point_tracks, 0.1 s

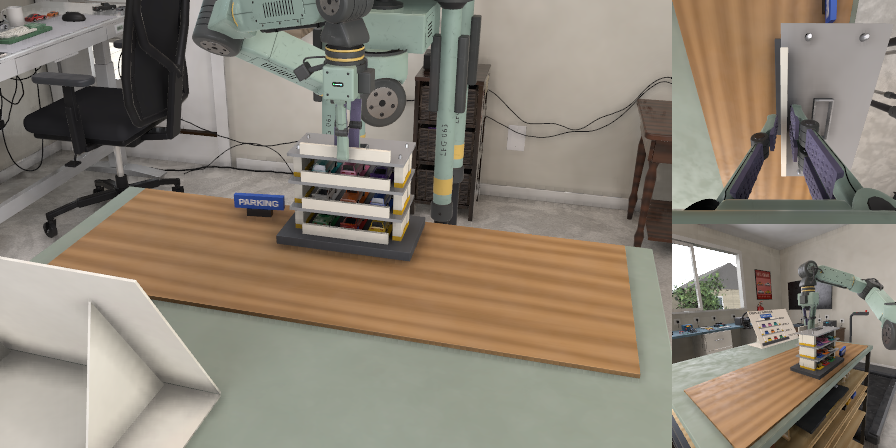R 16 -131 1255, 1 90 45, 28 -43 86, 15. Base. Camera 646, -1 -90 -45
0: (344.0, 76.8, 1.202)
1: (341.3, 149.6, 1.240)
2: (346.9, 142.6, 1.270)
base: (0.000, 0.000, 0.000)

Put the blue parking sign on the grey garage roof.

0: (344.1, 76.8, 1.202)
1: (340.8, 150.2, 1.237)
2: (347.4, 141.9, 1.273)
